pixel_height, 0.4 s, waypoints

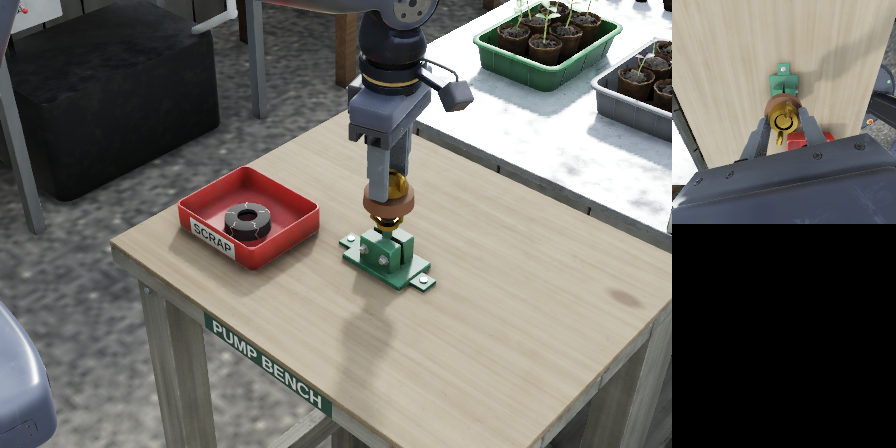R 58 587 855, 0 100 0, -46 0 -89, 43. Camera 711, 0 61 80, 100 0 0

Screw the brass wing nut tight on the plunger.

R388177124501599500491
